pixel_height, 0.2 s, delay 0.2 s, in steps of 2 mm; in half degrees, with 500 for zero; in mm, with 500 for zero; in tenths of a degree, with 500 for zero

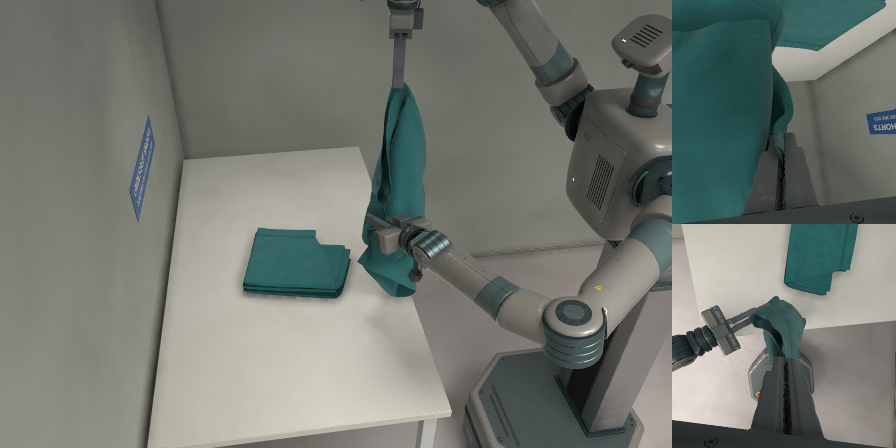R 135 533 1234, 0 100 0, 10 0 99, 3. L 89 878 1184, -45 29 85, -88 -1 -47, 4. Base. Camera 2007, 0 60 80, 100 1 0

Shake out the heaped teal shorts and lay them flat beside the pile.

R397082734500464500501 L381221571486509492501
